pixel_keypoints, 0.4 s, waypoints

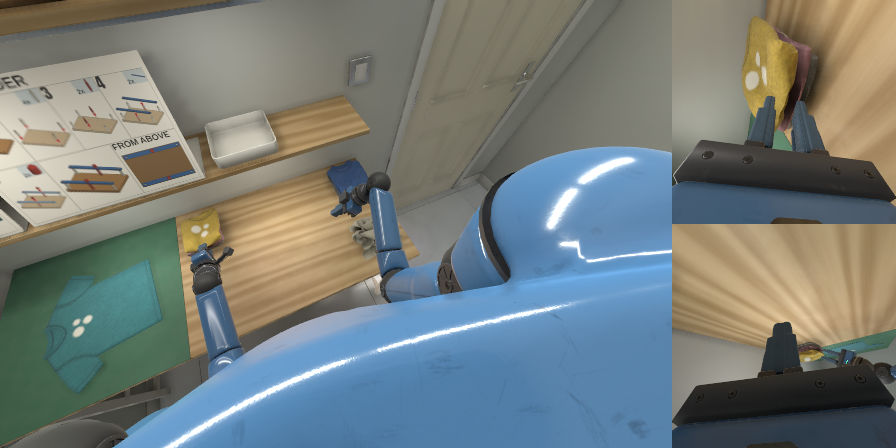R -3 -43 861, -62 38 69, -2 87 -49, 0. L -494 98 848, -49 -37 79, 28 79 55, 24. Base. Camera 856, 0 -49 -87

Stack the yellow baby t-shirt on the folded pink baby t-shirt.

R519461500 L372573455374552461366539460 B500500500
